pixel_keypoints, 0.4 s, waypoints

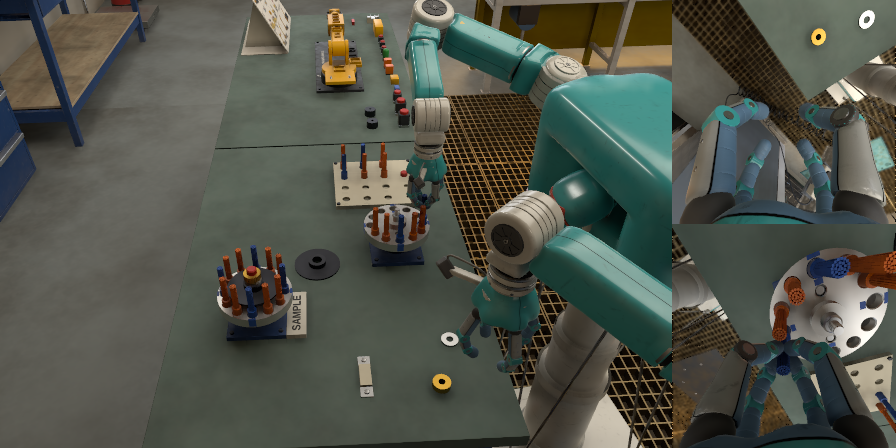R 196 -49 1273, 3 79 61, -46 -53 71, 6, tips 0 -10 123, 9 0 123, 0 10 123, -10 0 123. L 220 171 796, 1 78 62, -19 -61 77, 45, tips 0 29 123, 29 0 123, 0 -29 123, -29 0 123. Base. Camera 890, -2 -78 -62

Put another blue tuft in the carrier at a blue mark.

R590402504591476502582464506t500498500i501500500m500501500r499500500 L671589500647653502667711498t500501500i500500501m500500501r500500501
